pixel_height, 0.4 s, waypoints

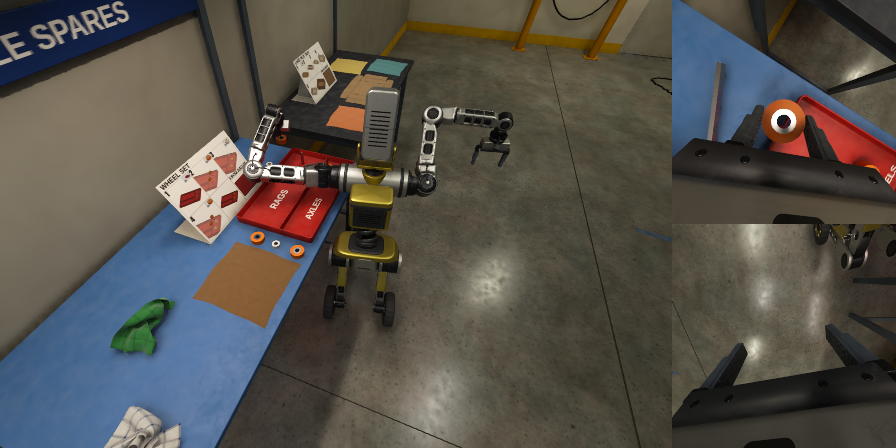R 697 863 1174, 0 100 0, -99 0 14, 110. L -279 869 1395, 0 90 44, 100 1 -3, 55. Base. Camera 1005, 0 74 68, 100 0 0

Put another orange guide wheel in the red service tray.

R486162142 L299144129500539499492 B500500500
